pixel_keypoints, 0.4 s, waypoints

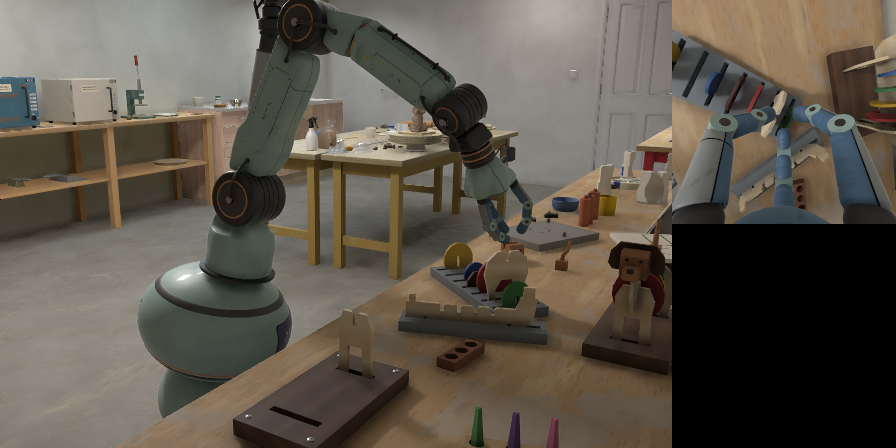R 325 11 1212, 44 84 33, 27 23 -93, 24, tips 0 -20 146, 17 10 147, -17 10 147. Base. Camera 452, 0 -97 -23

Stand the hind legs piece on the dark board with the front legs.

R646468510662541511676553507t500500500i500500500m500500500 B500500500
